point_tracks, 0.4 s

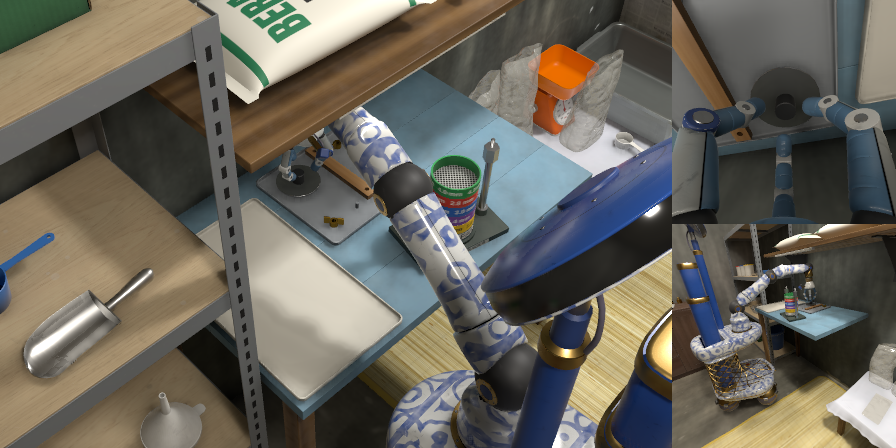R -73 -119 1826, -3 63 78, -100 -2 -3, 44, tips 0 -30 146, 26 15 146, -26 15 147. Base. Camera 2091, 0 -67 -74
0: (298.7, 121.1, 1.732)
1: (314.3, 164.0, 1.827)
2: (282.7, 163.5, 1.825)
3: (0.000, -0.030, 0.146)
4: (0.026, 0.015, 0.146)
5: (-0.026, 0.015, 0.147)
base: (0.000, 0.000, 0.000)

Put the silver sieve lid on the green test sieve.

0: (297.9, 121.3, 1.736)
1: (313.3, 163.8, 1.831)
2: (281.5, 163.4, 1.828)
3: (0.000, -0.030, 0.147)
4: (0.026, 0.015, 0.147)
